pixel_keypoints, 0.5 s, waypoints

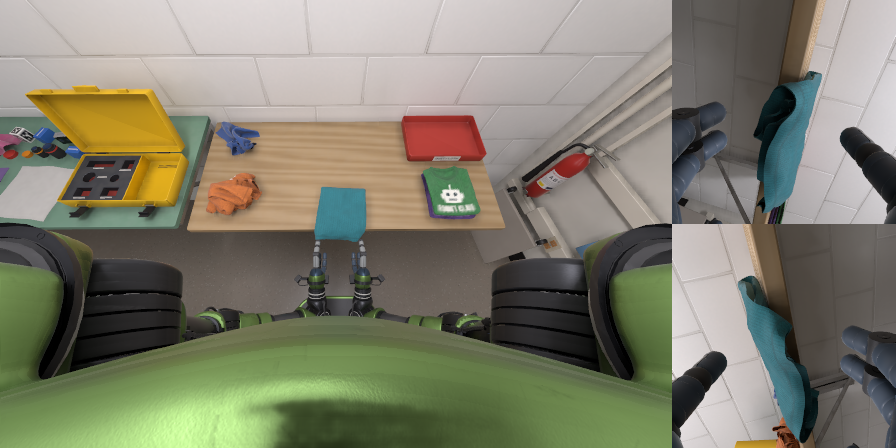R 88 102 871, -6 -83 56, -10 56 82, 85, tips 0 -52 145, 12 50 147, -12 50 147. L -62 103 870, 5 -83 56, -10 -56 -82, 84, tips 0 51 146, 12 -50 147, -12 -50 147. Base. Head 0 66. Camera 839, 0 -40 -91

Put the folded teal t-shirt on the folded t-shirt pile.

R524582511523529511519544502t500502500i500499500m500499500 L481582512482529511485545502t500498500i500502500m500502500
